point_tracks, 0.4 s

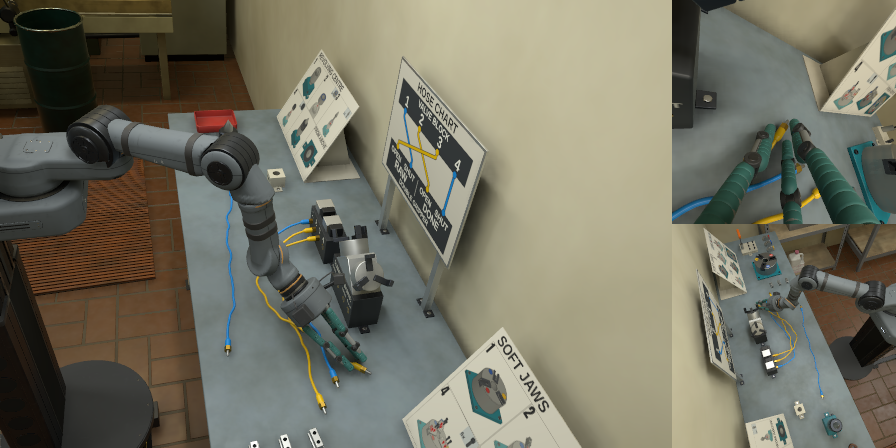R 42 297 1219, 64 76 13, 61 -39 -69, 27. Base. Camera 1025, 11 -77 -63
0: (319.3, 317.2, 1.203)
1: (347.3, 359.5, 1.235)
2: (360.7, 354.8, 1.203)
base: (0.000, 0.000, 0.000)

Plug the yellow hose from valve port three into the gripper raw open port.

0: (318.9, 320.6, 1.211)
1: (347.6, 362.3, 1.241)
2: (359.4, 358.3, 1.212)
